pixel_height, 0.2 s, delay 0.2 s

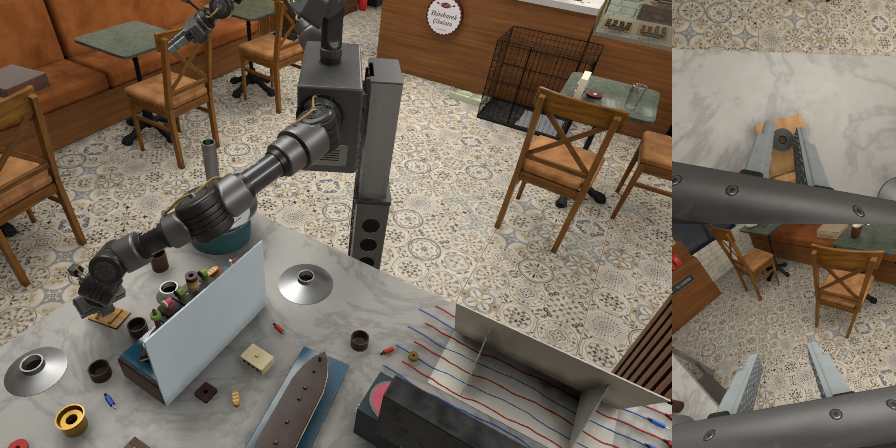R -508 566 1560, -79 58 -19, -23 0 97, 50. L -577 998 815, -39 83 40, 71 0 70, 21. Base. Camera 1036, 3 64 77, 100 -5 0

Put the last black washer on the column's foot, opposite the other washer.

R172045470 L115282087501519500495 B500500500
